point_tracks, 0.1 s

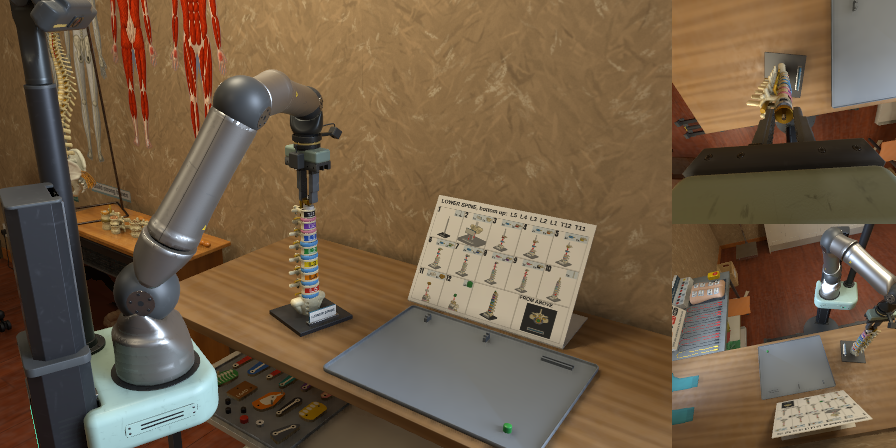R -67 -66 1484, 1 94 33, 71 23 -66, 26. Base. Camera 754, -1 -94 -33
0: (306.1, 146.5, 1.444)
1: (300.7, 193.6, 1.499)
2: (313.8, 197.4, 1.468)
base: (0.000, 0.000, 0.000)

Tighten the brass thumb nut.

0: (306.1, 146.5, 1.444)
1: (305.8, 194.4, 1.492)
2: (308.6, 196.7, 1.474)
